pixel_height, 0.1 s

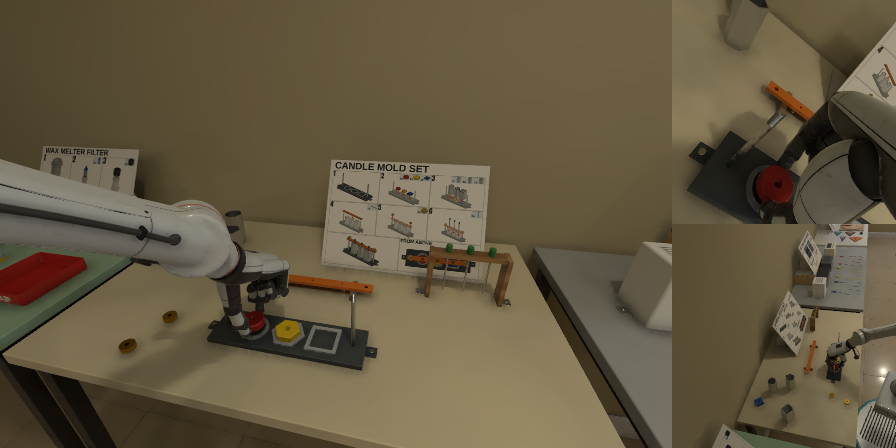R -180 449 489, 0 100 0, 23 0 97, 24, tips 21 33 177, 22 96 178, 10 62 94, -14 59 83, -31 58 75. Base. Camera 495, -1 44 90, 100 2 0

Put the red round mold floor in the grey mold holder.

R252315044500500500485t501505499i500495499m500500500r500500500l501500500 B500500500
